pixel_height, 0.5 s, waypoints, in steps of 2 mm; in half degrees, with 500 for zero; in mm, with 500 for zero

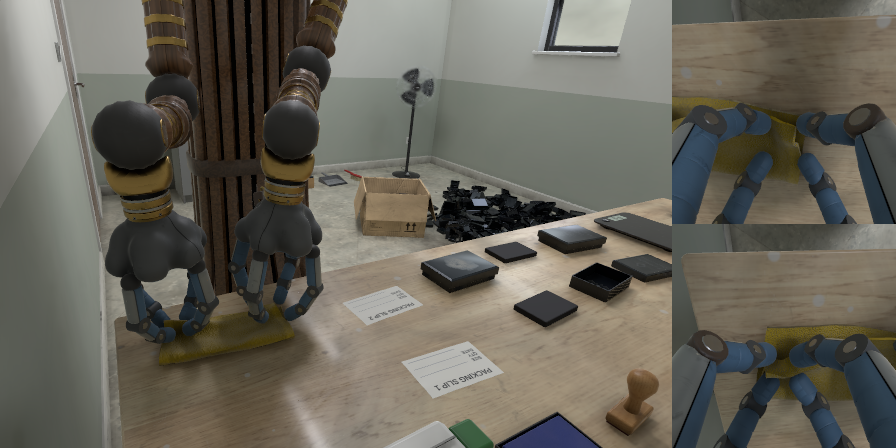R -222 385 515, 8 100 4, 95 -6 -32, 25, tips 0 -24 176, 21 0 175, 0 21 175, -20 0 175. L -90 384 578, -11 99 -5, 32 8 95, 42, tips 0 31 179, 31 0 179, 0 -31 179, -35 0 180. Camera 1297, 2 38 92, 100 -4 0

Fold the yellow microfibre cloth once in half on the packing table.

R166282493500500500516t500493503i510500503m500510504r490500504 L283261493500500500501t500500501i500500500m500500501r503500500
